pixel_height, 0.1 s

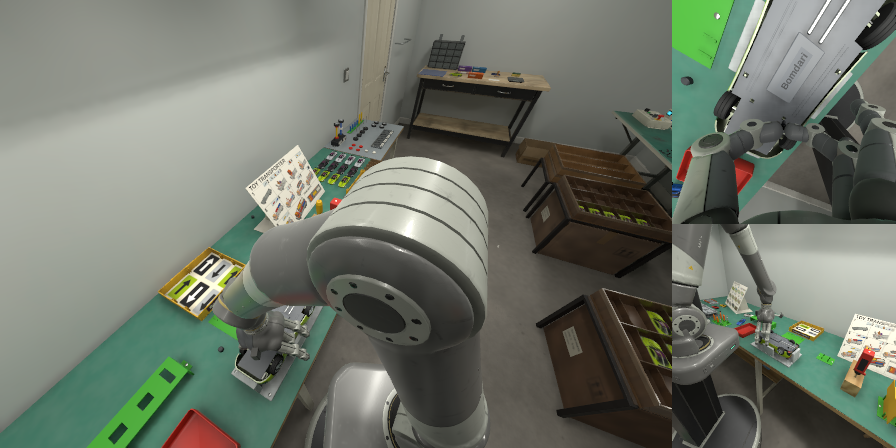R -183 703 204, 1 100 0, 100 -1 6, 1, tips 0 -14 158, 30 95 176, 0 11 160, -30 96 176. Base. Camera 812, 0 71 70, 100 0 0

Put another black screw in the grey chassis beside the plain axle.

R271345108500500501499t500505497i500500500m500493497r500500500 B500500500
